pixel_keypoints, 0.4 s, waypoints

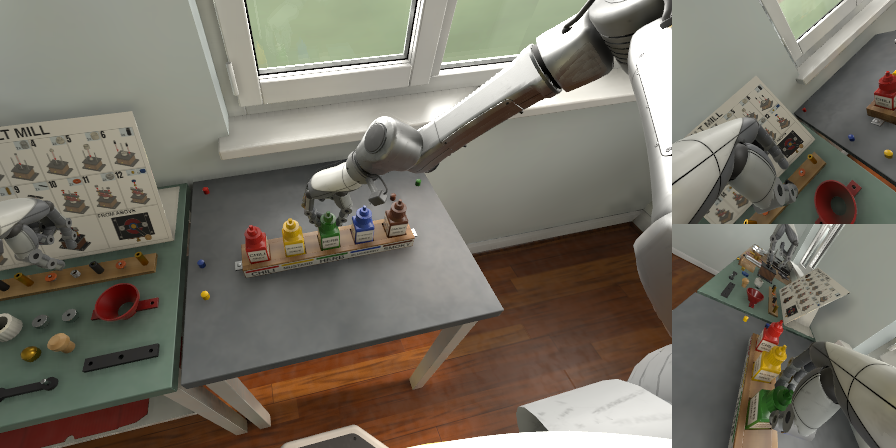R -18 -10 713, 0 63 78, -98 -17 14, 26, tips 15 27 134, 26 70 135, 6 69 134, -11 46 61. L -462 48 559, 0 63 78, 2 78 -63, 13, tips 15 -30 134, 17 -71 135, 7 -47 81, -11 -44 72. Base. Head -13 51. Camera 658, 0 -63 -78

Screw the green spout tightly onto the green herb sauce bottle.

R491431502493500494488484510t501520495i498490497m500492497r500499500 L173470501225551504232531498t500499500i500500500m500500500r500500500 B500500500
